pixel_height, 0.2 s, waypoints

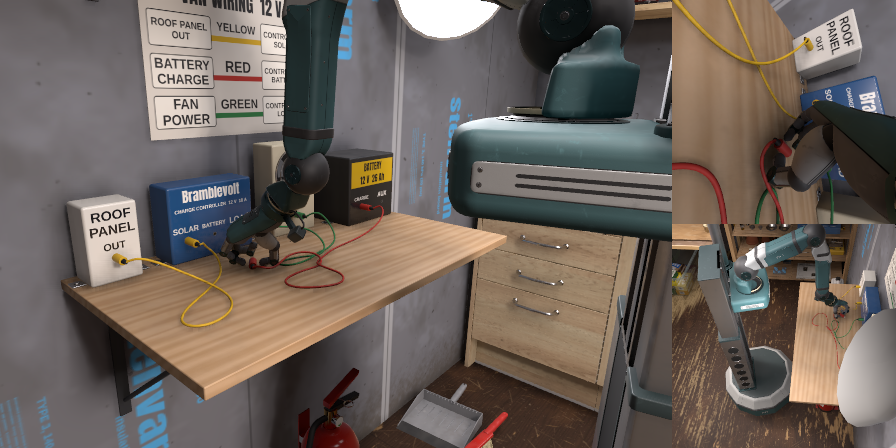R -154 320 842, 4 91 41, -100 0 9, 14, tips 17 27 106, 17 67 107, 6 44 74. Base. Camera 322, 0 27 96, 100 -1 0

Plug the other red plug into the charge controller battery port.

R253262008500500500501t500500500i500500500m500500500 B500500500
